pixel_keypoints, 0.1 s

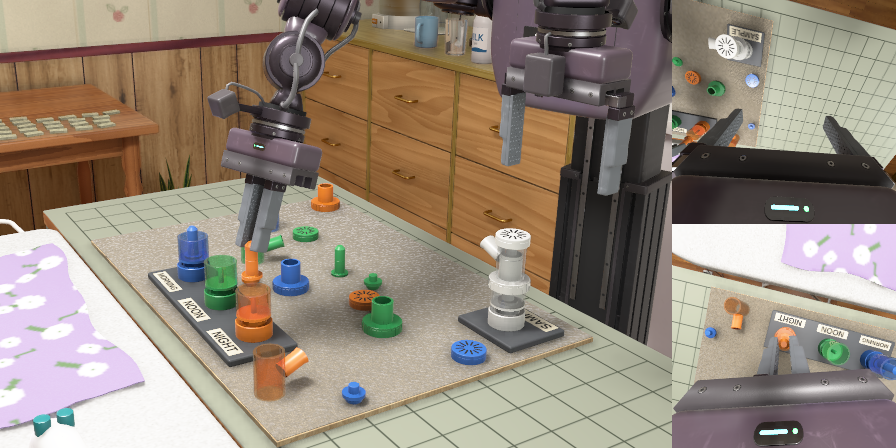R -96 18 1017, -23 97 8, -76 -23 61, 14. L 220 -57 868, -1 94 35, 61 28 -74, 110. Base. Camera 1371, 1 -94 -35

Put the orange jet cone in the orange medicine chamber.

R440379503426534504409525501 L731231500 B500500500
